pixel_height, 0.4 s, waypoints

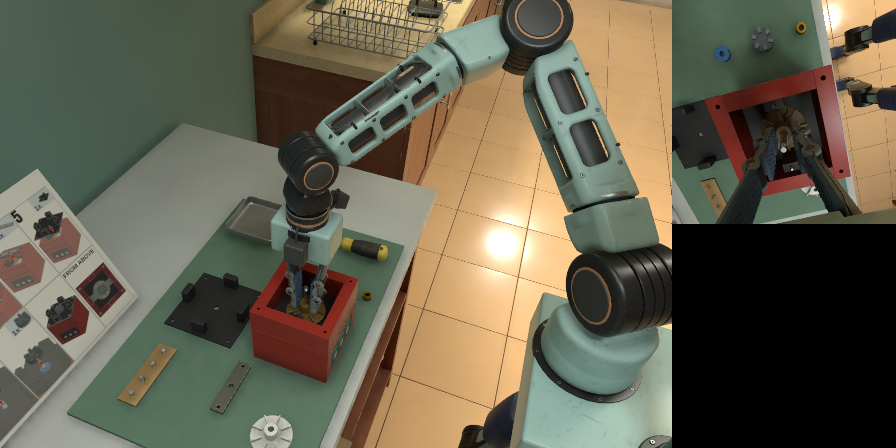R -17 725 617, 0 100 0, 93 0 -37, 21. Base. Camera 855, 3 67 74, 100 -5 0

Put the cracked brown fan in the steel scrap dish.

R304268196500500500479
